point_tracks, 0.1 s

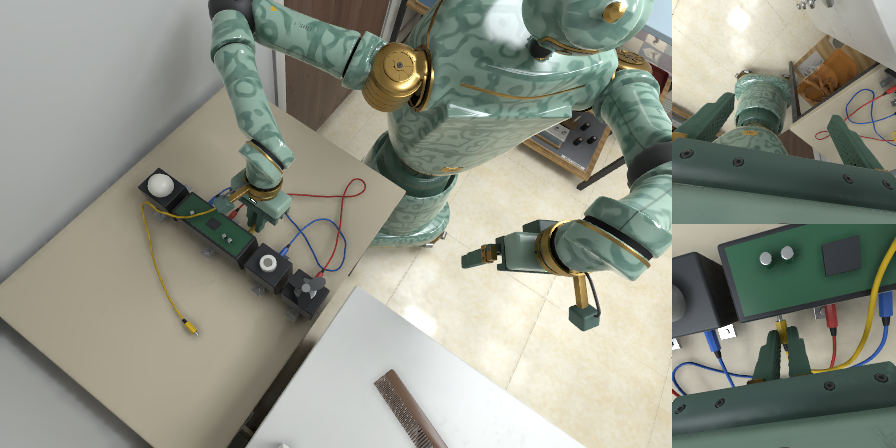R -169 -1 766, -26 55 79, -82 -56 12, 10. L 270 64 584, -13 24 96, -99 -8 -11, 110. Base. Camera 775, 11 -37 -92
0: (260.9, 187.2, 0.670)
1: (260.7, 226.6, 0.764)
2: (249.5, 218.6, 0.768)
10: (555.1, 250.6, 0.469)
11: (463.9, 260.2, 0.577)
12: (539.2, 265.4, 0.592)
base: (0.000, 0.000, 0.000)

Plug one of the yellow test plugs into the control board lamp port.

0: (258.6, 190.0, 0.669)
1: (256.7, 227.9, 0.763)
2: (249.2, 222.5, 0.765)
10: (555.1, 250.9, 0.469)
11: (463.8, 260.3, 0.577)
12: (539.2, 265.5, 0.592)
